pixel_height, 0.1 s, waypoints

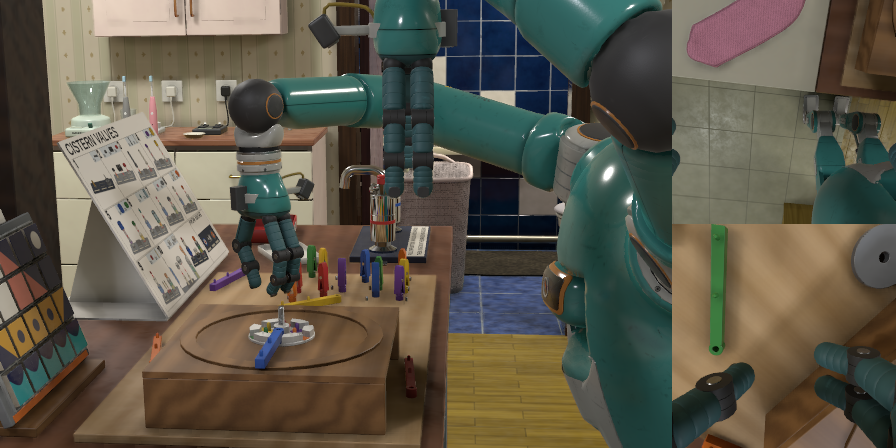R -100 370 1405, 3 100 -4, 65 -5 -76, 37, tips 0 -27 145, 12 27 147, -12 27 147. L 60 142 925, 0 100 0, 5 0 100, 126, tips 0 75 145, 12 -74 147, -12 -74 147. Base. Camera 466, 0 20 98, 100 2 0

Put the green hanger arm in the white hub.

R266290066501518499499t500500500i500500500m500500500 L406164324500500500500 B500500500
